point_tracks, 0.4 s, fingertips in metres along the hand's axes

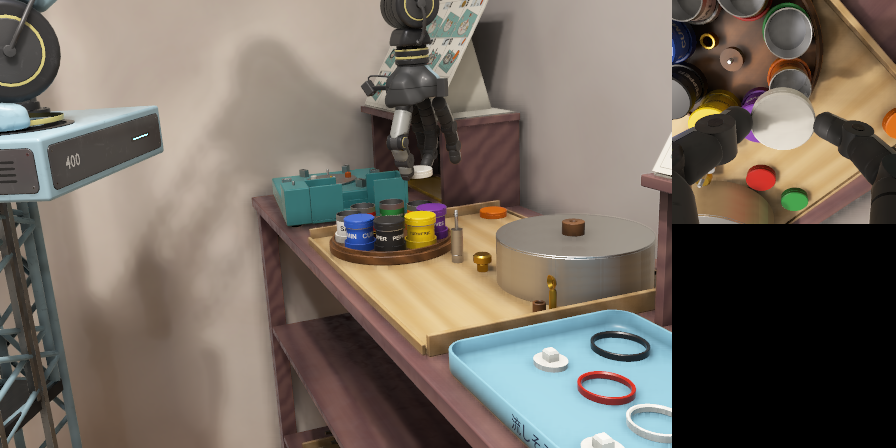R 148 -111 1334, 8 96 27, 56 -27 78, 47, tips 0 -37 175, 30 95 176, 0 34 177, -30 95 176. Camera 402, -7 -96 -26
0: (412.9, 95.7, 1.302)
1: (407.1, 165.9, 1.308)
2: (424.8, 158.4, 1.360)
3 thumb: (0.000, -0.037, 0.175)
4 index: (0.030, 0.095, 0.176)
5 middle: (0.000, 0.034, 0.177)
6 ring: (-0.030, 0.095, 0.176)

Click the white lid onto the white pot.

0: (401.9, 95.2, 1.296)
1: (402.1, 164.8, 1.304)
2: (407.9, 159.0, 1.352)
3 thumb: (0.000, -0.027, 0.173)
4 index: (0.030, 0.094, 0.176)
5 middle: (0.000, 0.018, 0.174)
6 ring: (-0.030, 0.094, 0.176)
